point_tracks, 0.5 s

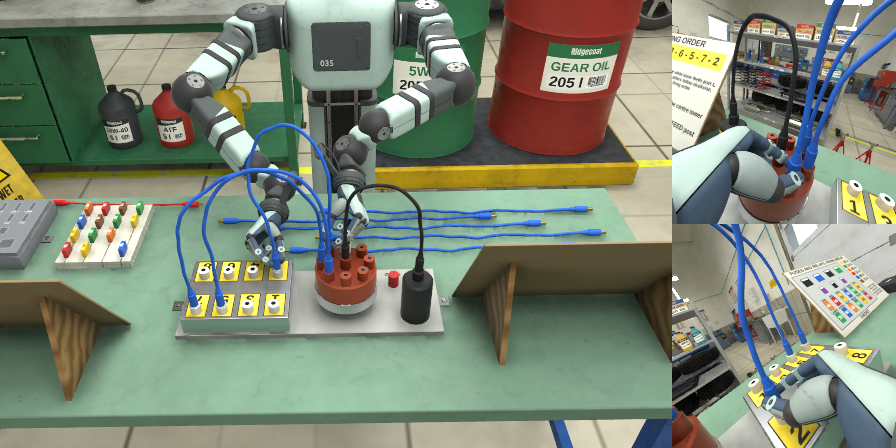R -118 70 1151, 48 73 -49, -87 32 -38, 2, tips 17 29 105, 13 50 106, 5 38 53, -9 36 47. L -10 31 1118, -59 80 -14, -71 -43 55, 2, tips 16 -31 104, 14 -52 105, 6 -38 53, -9 -36 47. Base. Camera 856, -2 -78 -63
0: (248.4, 214.8, 1.210)
1: (279.1, 257.4, 1.155)
2: (268.6, 261.4, 1.147)
3: (0.017, 0.029, 0.105)
4: (0.013, 0.050, 0.106)
5: (0.005, 0.038, 0.053)
6: (-0.009, 0.036, 0.047)
10: (366.7, 189.0, 1.134)
11: (325.4, 236.7, 1.124)
12: (333.6, 241.9, 1.112)
13: (0.016, -0.031, 0.104)
14: (0.014, -0.052, 0.105)
15: (0.006, -0.038, 0.053)
16: (-0.009, -0.036, 0.047)
base: (0.000, 0.000, 0.000)

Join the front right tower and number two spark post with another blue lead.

0: (250.2, 219.4, 1.218)
1: (280.7, 262.8, 1.166)
2: (271.5, 266.4, 1.159)
3: (0.015, 0.051, 0.095)
4: (0.018, 0.026, 0.095)
5: (0.005, 0.037, 0.053)
10: (365.8, 194.5, 1.141)
11: (325.2, 242.3, 1.134)
12: (332.7, 247.3, 1.122)
13: (0.015, -0.050, 0.095)
14: (0.017, -0.031, 0.095)
15: (0.006, -0.037, 0.053)
16: (-0.009, -0.037, 0.047)
